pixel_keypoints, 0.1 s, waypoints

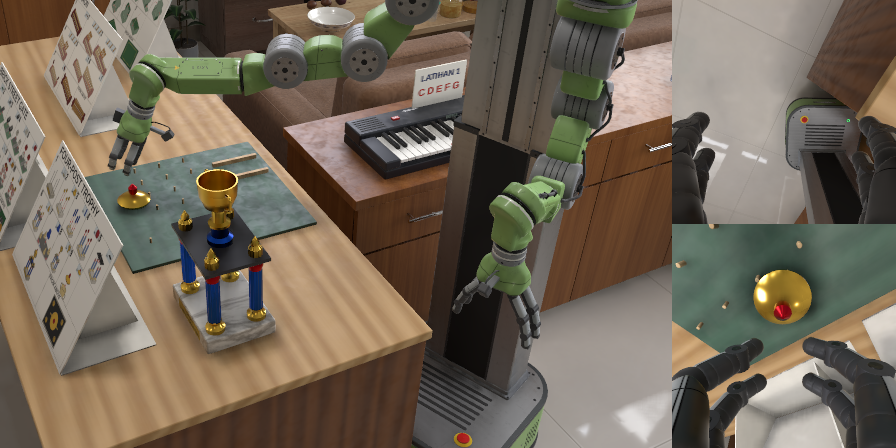R -510 -148 2030, -39 73 56, -12 57 -81, 34, tips 19 -25 147, 18 24 146, -18 25 147, -18 -25 147. L 301 180 1594, -4 81 58, -78 -39 49, 126, tips 18 74 147, 18 -74 147, -18 -74 147, -18 74 147. Base. Camera 1956, 4 -82 -58

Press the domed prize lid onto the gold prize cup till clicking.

R301353502292405501286419504i500500500m500500500r500500500 L667566500625616500692668500 B500500500
